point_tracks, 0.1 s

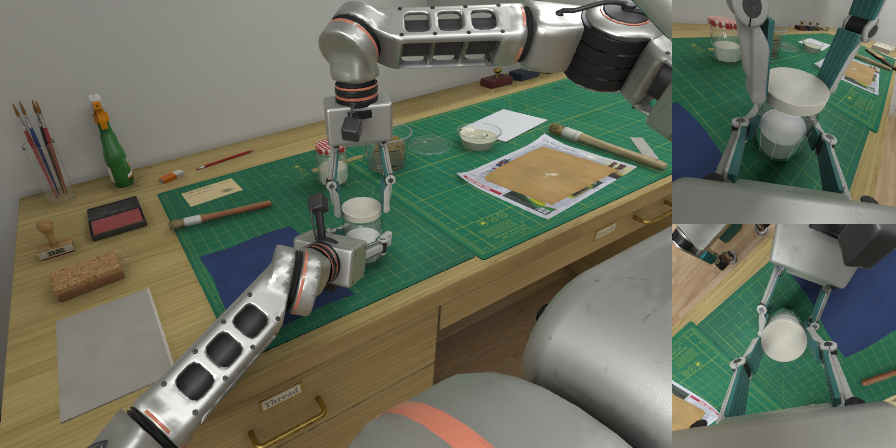R 43 -36 775, 7 84 54, -99 10 -4, 68. L 52 21 824, 42 -20 89, 91 18 -39, 66. Camera 509, -6 -84 -54
0: (357.4, 135.6, 0.710)
1: (385.7, 199.3, 0.777)
2: (334.7, 204.6, 0.774)
10: (336.4, 251.6, 0.718)
11: (386.4, 239.2, 0.807)
12: (342.3, 230.4, 0.841)

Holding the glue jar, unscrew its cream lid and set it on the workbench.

0: (356.9, 133.5, 0.709)
1: (380.6, 194.8, 0.785)
2: (338.4, 205.4, 0.764)
10: (336.7, 251.7, 0.717)
11: (384.1, 238.8, 0.809)
12: (344.8, 230.8, 0.838)
